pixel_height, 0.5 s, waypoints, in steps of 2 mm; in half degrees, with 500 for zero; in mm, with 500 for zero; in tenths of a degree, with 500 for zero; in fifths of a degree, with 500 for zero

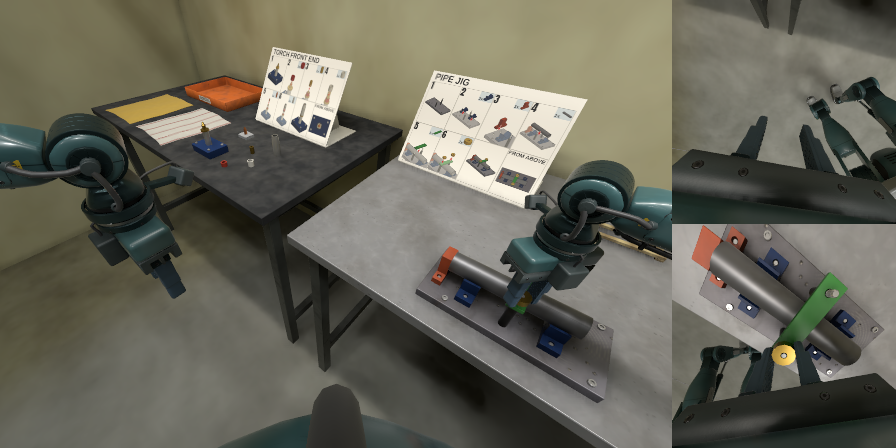R 308 408 282, 0 100 -1, 99 0 16, 29. L -254 349 274, 0 100 0, 76 0 -65, 46. Base. Head 0 41. Camera 1334, 0 66 75, 100 0 0

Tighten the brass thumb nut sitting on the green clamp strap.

R521294464502626499471 L166278492 B500500500
